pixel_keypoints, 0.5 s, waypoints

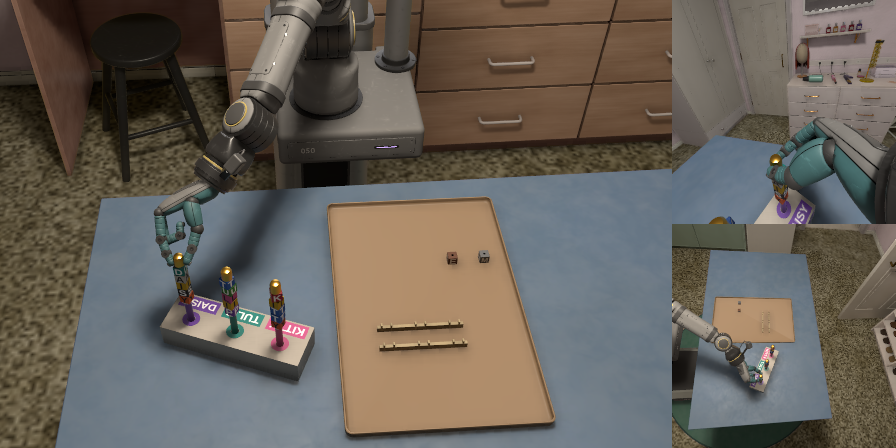R -225 48 1122, 3 100 -4, -100 3 5, 4, tips 14 27 104, 14 49 106, 6 37 54. Base. Camera 1852, 0 -70 -71

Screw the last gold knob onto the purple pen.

R343426501351550501337551501t501507499i500494498m500500500 B500500500
